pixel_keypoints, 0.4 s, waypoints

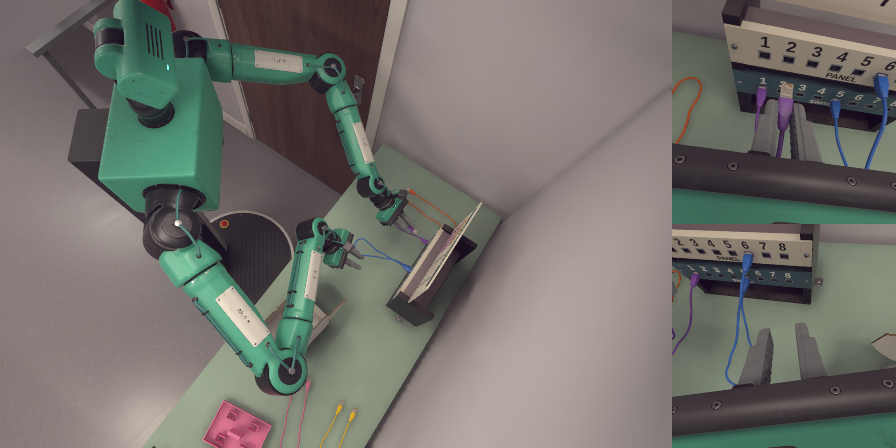R 69 117 1180, 65 46 61, -31 89 -34, 23. L 249 13 1296, 66 65 37, -58 76 -30, 13. Base. Camera 1396, 4 -36 -93

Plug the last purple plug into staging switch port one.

R496529501523545500519564500 L553476514572514515575508512 B500500500
